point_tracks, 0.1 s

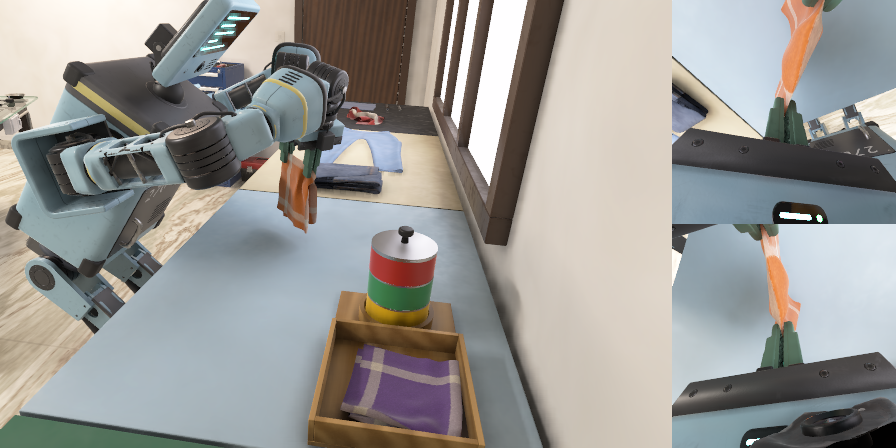R -60 -120 1025, -19 79 58, 79 -23 57, 3. L -121 -165 1101, -12 84 52, -80 23 -55, 3. Base. Camera 498, 5 -91 -41
0: (317.6, 121.9, 0.955)
1: (304.7, 171.2, 1.019)
2: (312.8, 169.6, 1.032)
10: (288.6, 107.7, 1.038)
11: (281.4, 156.4, 1.094)
12: (289.6, 155.0, 1.107)
base: (0.000, 0.000, 0.000)

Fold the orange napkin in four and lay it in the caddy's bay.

0: (305.9, 123.2, 0.927)
1: (294.8, 172.5, 0.997)
2: (304.5, 171.4, 1.007)
10: (285.7, 108.2, 1.022)
11: (279.5, 156.8, 1.083)
12: (288.8, 155.8, 1.093)
